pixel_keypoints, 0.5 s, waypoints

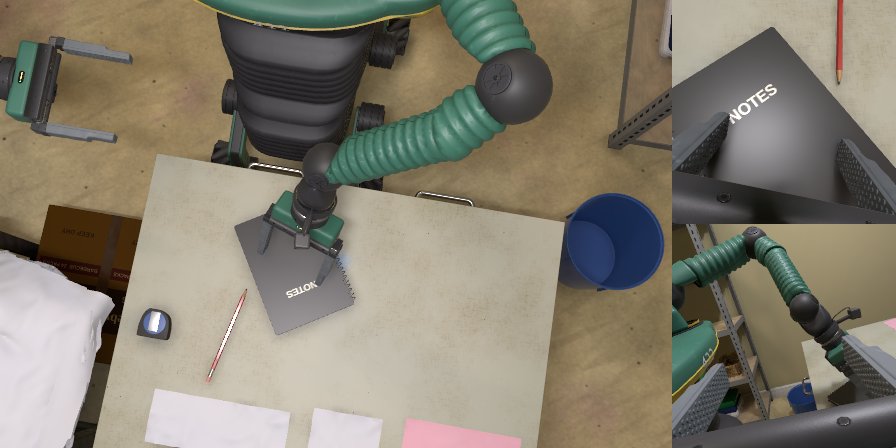R -325 -187 1109, 99 16 5, -16 98 -12, 110. L -77 66 1324, -24 58 78, -88 -47 8, 104. Camera 1346, 0 -16 -99

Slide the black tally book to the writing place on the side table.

R199290500 L455476507412517506479558507
